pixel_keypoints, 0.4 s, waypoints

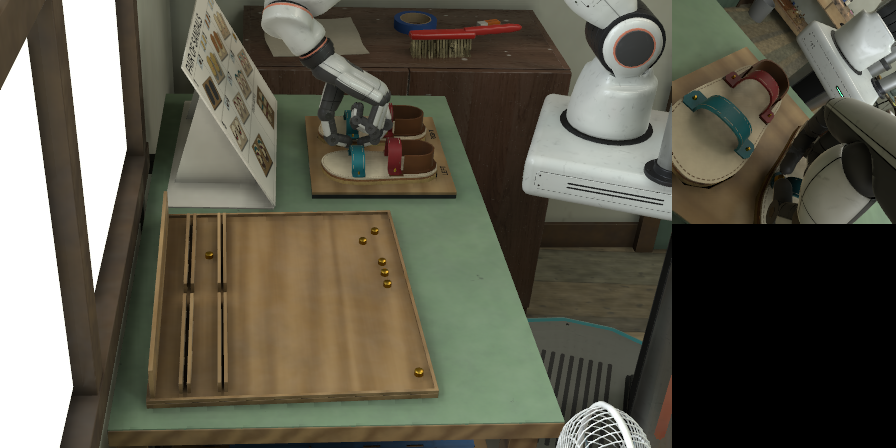R 36 -139 1866, -4 93 38, 99 -3 17, 0, tips 24 50 154, 26 80 156, 9 64 89, -14 61 80, -31 60 72. Base. Camera 923, 4 -84 -54

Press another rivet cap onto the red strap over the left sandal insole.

R522280493512375493526374493t500498500i499506500m500499509r500497508l501496507 B500500500
